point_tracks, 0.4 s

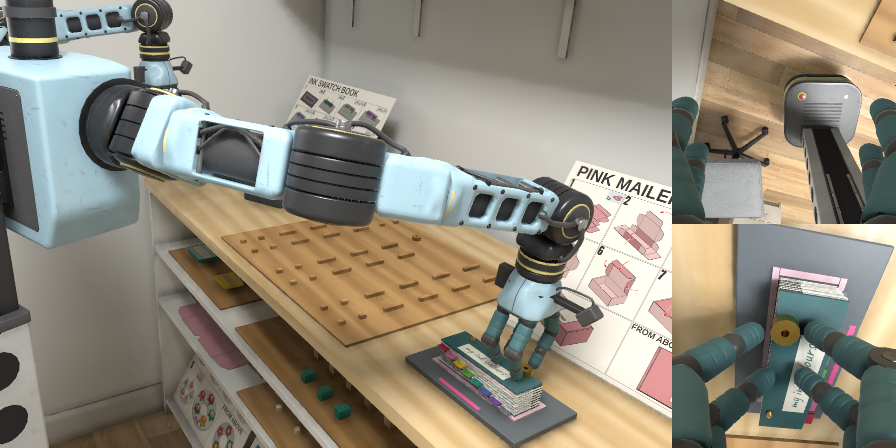R 244 183 858, -10 90 42, -75 21 -63, 26, tips 18 -21 131, 19 21 131, -19 15 129, -19 -15 129. L -374 -211 1334, -4 93 36, 79 25 -56, 112, tips 19 66 131, 19 -66 131, -19 -66 131, -19 66 131. Base. Camera 538, 4 -93 -36
0: (534.6, 280.8, 0.809)
1: (523.6, 351.5, 0.873)
2: (504.3, 363.0, 0.844)
3: (0.018, -0.021, 0.131)
4: (0.019, 0.021, 0.131)
5: (-0.019, 0.015, 0.129)
6: (-0.019, -0.015, 0.129)
10: (154.6, 65.3, 1.291)
11: (178.4, 128.5, 1.297)
12: (139.1, 118.4, 1.371)
13: (0.019, 0.066, 0.131)
14: (0.019, -0.066, 0.131)
15: (-0.019, -0.066, 0.131)
16: (-0.019, 0.066, 0.131)
base: (0.000, 0.000, 0.000)

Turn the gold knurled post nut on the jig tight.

0: (534.7, 281.5, 0.805)
1: (516.0, 350.8, 0.872)
2: (509.6, 368.0, 0.832)
3: (0.018, -0.022, 0.131)
4: (0.019, 0.022, 0.131)
5: (-0.019, 0.021, 0.131)
6: (-0.019, -0.021, 0.130)
10: (154.6, 65.3, 1.291)
11: (178.4, 128.4, 1.297)
12: (139.2, 118.4, 1.372)
